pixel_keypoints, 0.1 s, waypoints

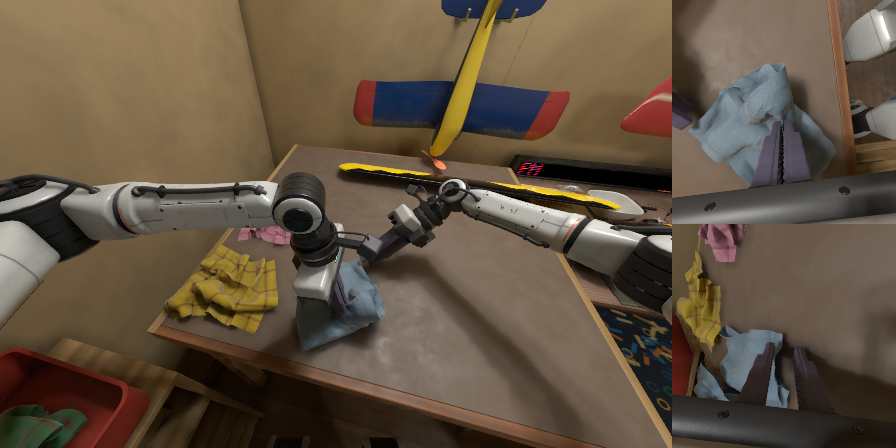R 88 93 600, -69 61 39, 69 40 60, 26. L 8 161 452, 20 72 66, -23 69 -69, 3. Base. Head 0 45. Camera 1300, 0 -71 -71

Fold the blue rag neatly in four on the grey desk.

R558516491517550496528558495 L489565500502624505504612495 B500500500 E501500
